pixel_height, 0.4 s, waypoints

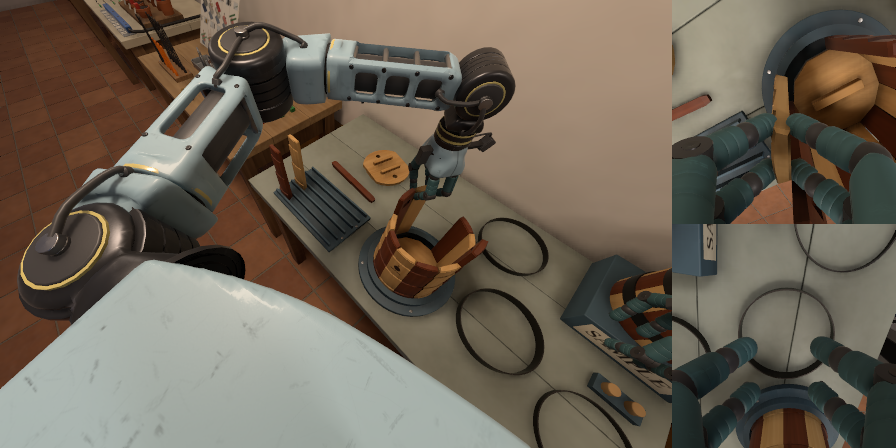R 453 385 25, 0 100 0, -63 0 -77, 35, tips 19 -26 131, 19 26 131, -19 26 131, -19 -26 131. L 192 386 315, -1 100 1, 21 1 -98, 4, tips 19 9 130, 19 -12 130, -19 -11 130, -19 10 130. Base. Head 32 59. Camera 626, 0 86 51, 100 0 0

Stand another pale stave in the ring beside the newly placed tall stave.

R632337241500500500501t500500500i500500500m500500500r500500500 L422189241500500500496t500482491i500528484m500527484r500474485 B500500500
